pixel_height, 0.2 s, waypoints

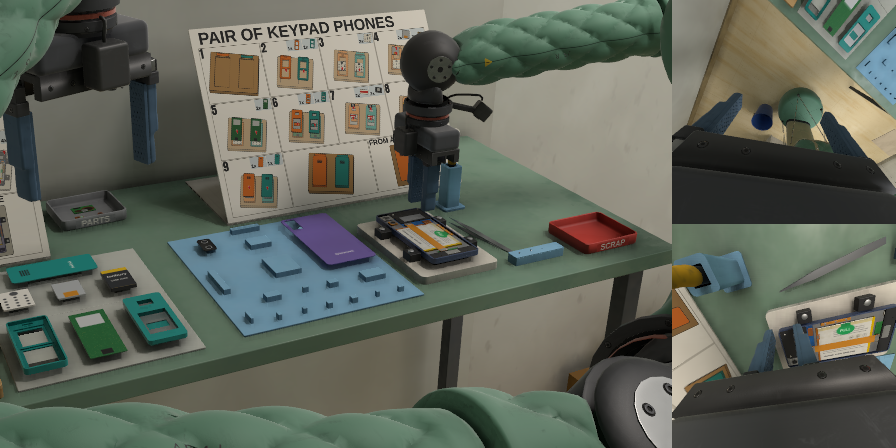R 143 561 1354, 0 100 0, 45 0 -89, 26. L -204 302 785, 0 100 0, 64 0 77, 110. Camera 604, 1 41 91, 100 -3 0

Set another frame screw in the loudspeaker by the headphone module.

R423194050 L088165302
